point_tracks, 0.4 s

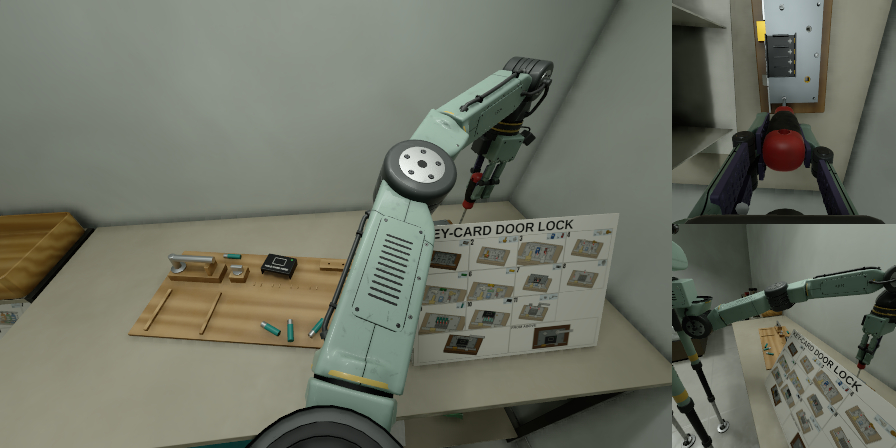R 357 -92 660, 0 75 66, -16 -65 74, 30. Base. Camera 1355, 0 -75 -66
0: (495.5, 141.1, 0.580)
1: (481.8, 192.2, 0.641)
2: (470.6, 181.2, 0.678)
base: (0.000, 0.000, 0.000)

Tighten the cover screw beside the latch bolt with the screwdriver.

0: (495.3, 142.6, 0.579)
1: (472.5, 191.2, 0.648)
2: (479.1, 184.6, 0.670)
